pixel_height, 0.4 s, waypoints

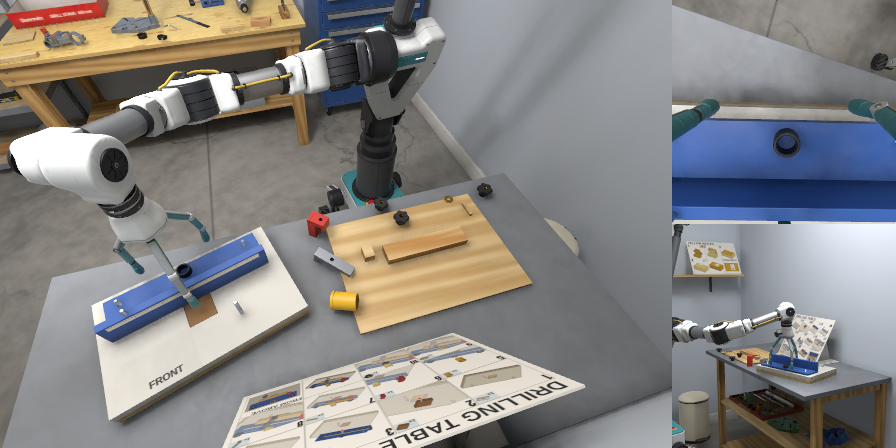R -342 583 336, 1 100 0, 100 -1 6, 161, tips 0 -83 200, 71 41 200, -83 49 199. Base. Camera 654, -2 79 61, 100 2 0

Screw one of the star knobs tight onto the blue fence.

R169255119500500500499t500501500i500500500m503498500 B500500500
